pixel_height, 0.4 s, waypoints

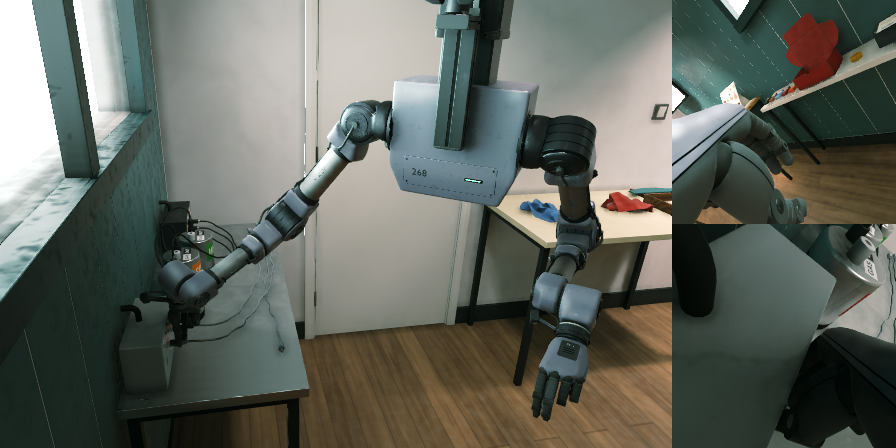R -403 812 1111, 3 96 -26, -18 26 95, 10, tips 14 35 124, 22 62 126, 5 57 126, -12 43 56, -28 40 51. L 417 677 738, -15 95 -28, 55 32 78, 34, tips 15 -23 124, 23 -72 125, 5 -72 125, -11 -40 66, -27 -38 60. Base. Camera 878, 1 38 92, 100 -3 0

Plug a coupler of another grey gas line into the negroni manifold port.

R179340065500500500497t502498499i500503498m500507498r500498507l501498505 L543407201500500500501t500500500i500500500m500500500r500500500l500500500 B500500500
